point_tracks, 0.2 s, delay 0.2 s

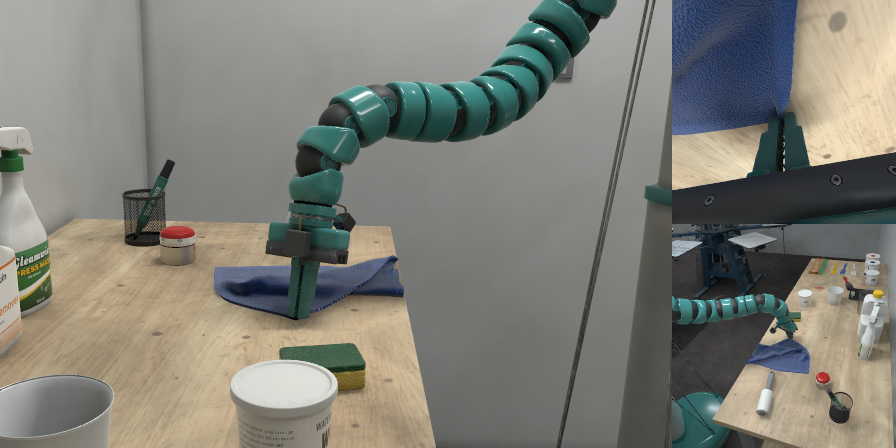R -52 123 1055, -13 99 0, 91 12 -39, 4. Camera 395, 2 -97 -24
0: (309.2, 225.9, 1.055)
1: (291.3, 307.0, 1.060)
2: (306.1, 309.7, 1.051)

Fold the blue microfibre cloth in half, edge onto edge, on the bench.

0: (307.1, 195.4, 1.063)
1: (287.9, 275.3, 1.071)
2: (298.7, 278.0, 1.060)
